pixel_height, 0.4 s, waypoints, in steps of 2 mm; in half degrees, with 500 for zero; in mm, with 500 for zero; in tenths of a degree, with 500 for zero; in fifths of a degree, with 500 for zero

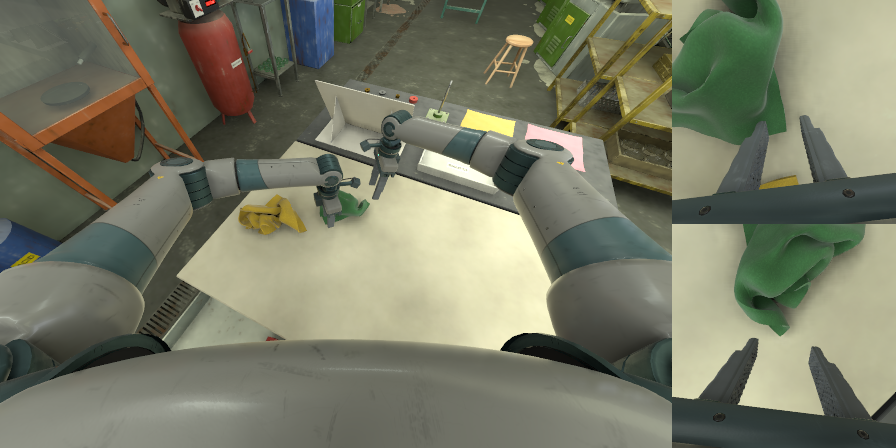R 146 656 562, -12 99 -8, -8 7 99, 64. L -27 702 457, -2 100 4, 31 5 -95, 40. Base. Head 0 58. Camera 1557, 0 85 53, 100 0 0

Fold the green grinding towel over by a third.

R373188450 L328221416501502500497 B500500500
